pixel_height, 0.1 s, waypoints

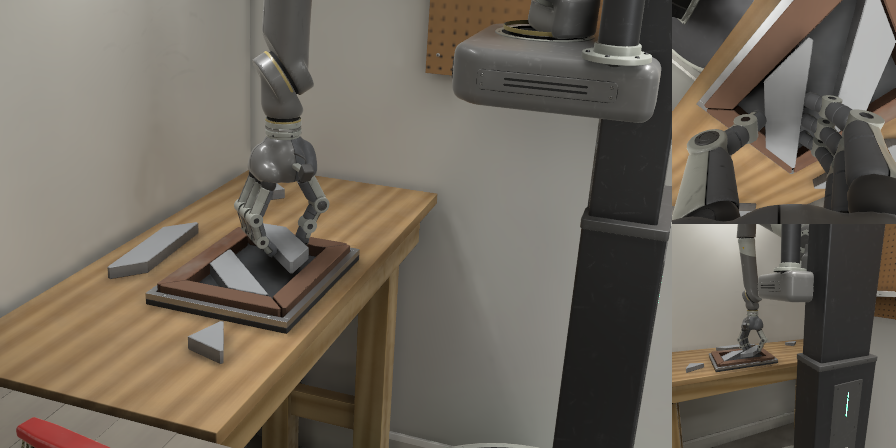R -74 573 1461, 1 100 0, -92 1 -40, 45, tips 0 -36 175, 30 33 178, 0 33 178, -30 33 178. Camera 639, 1 35 94, 100 -3 0

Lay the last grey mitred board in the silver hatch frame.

R282241052500500500486t500516495i500490498m500490498r500490498
